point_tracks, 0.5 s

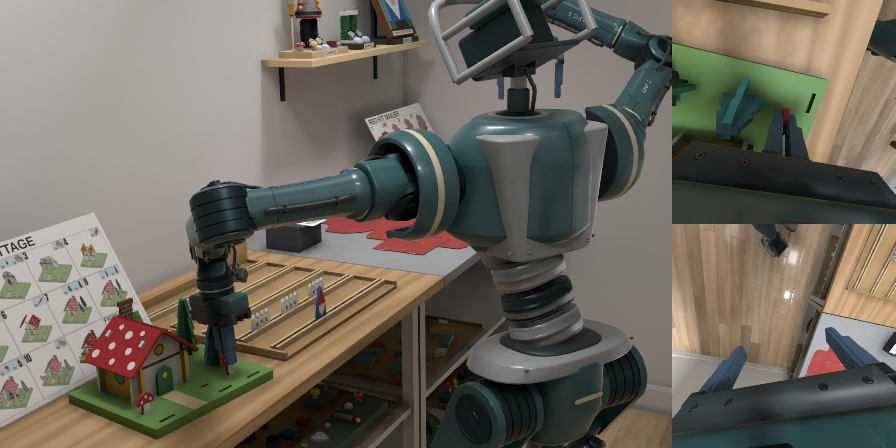R 423 -287 1986, 4 96 27, -100 1 8, 110. L -198 244 1662, 13 97 19, 78 1 -63, 5. Base. Camera 1510, -3 -97 -26
0: (529.4, 36.1, 1.954)
1: (558.5, 91.2, 1.980)
2: (498.2, 92.7, 1.991)
10: (216.4, 293.2, 1.639)
11: (231.7, 356.8, 1.654)
12: (222.0, 355.4, 1.670)
base: (0.000, 0.000, 0.000)

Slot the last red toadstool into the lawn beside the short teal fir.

0: (529.1, 36.1, 1.954)
1: (558.2, 91.1, 1.981)
2: (497.9, 92.7, 1.992)
10: (223.7, 298.8, 1.629)
11: (232.8, 361.8, 1.655)
12: (224.8, 359.3, 1.667)
